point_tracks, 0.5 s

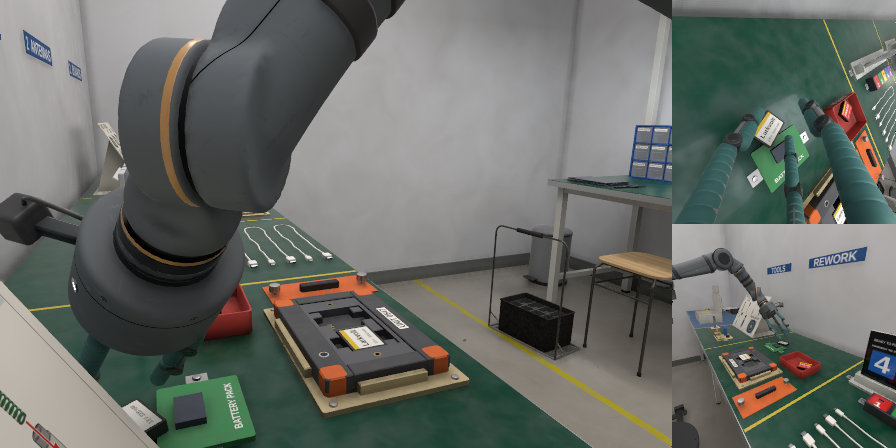R -197 128 420, -47 59 66, -48 -80 37, 62. Base. Camera 286, 0 -98 -22
0: (142.7, 301.2, 0.342)
1: (130.2, 408.9, 0.405)
2: (101.5, 325.2, 0.435)
base: (0.000, 0.000, 0.000)

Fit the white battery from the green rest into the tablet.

0: (141.4, 305.4, 0.345)
1: (136.9, 413.2, 0.409)
2: (100.2, 333.8, 0.437)
